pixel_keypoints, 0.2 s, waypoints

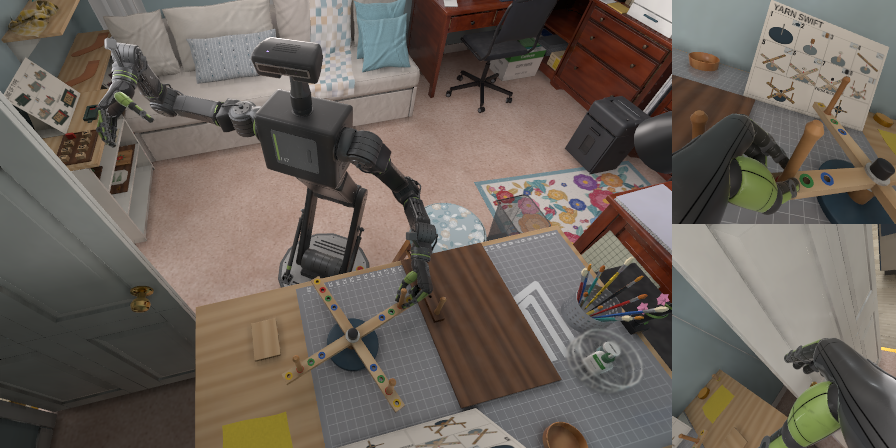R -555 -254 943, 57 82 -3, -81 55 -22, 96, tips 15 -12 123, 21 106 124, 4 106 125, -13 107 122, -28 104 102. L 201 235 1065, -65 75 16, -57 -61 55, 3, tips 16 -34 124, 16 -60 126, 6 -45 63, -10 -43 56, -22 -42 51. Base. Camera 1970, -3 -60 -80

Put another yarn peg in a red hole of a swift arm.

R270303500 L592571501561608503568620496t500510500i499491500m500501504r500501503l500501503 B501500500
